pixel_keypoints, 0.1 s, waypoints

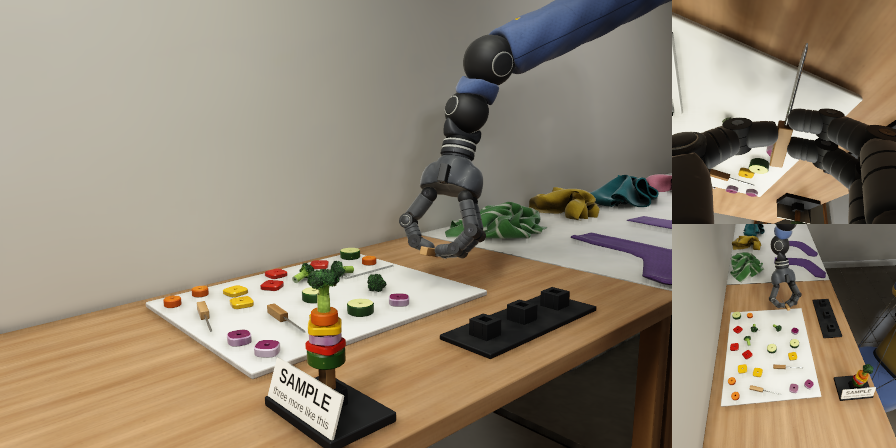R 174 54 1058, -23 97 -10, 84 15 -52, 7, tips 0 -16 158, 15 13 159, -15 14 160. Camera 349, -4 -98 -21

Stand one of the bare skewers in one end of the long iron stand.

R629446496605541490614543489t500505497i500498499m500495497
